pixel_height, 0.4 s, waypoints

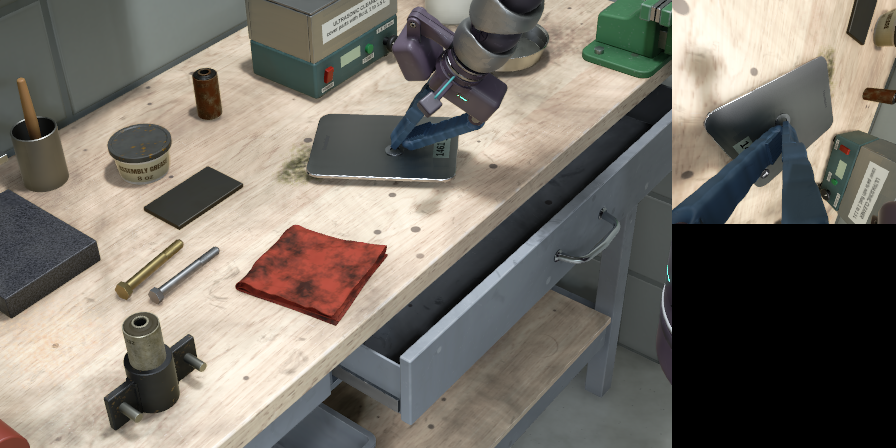R 55 908 1377, -44 84 33, -81 -53 26, 0. Camera 940, -3 61 79, 100 5 0

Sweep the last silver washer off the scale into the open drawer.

R444163027486500469501
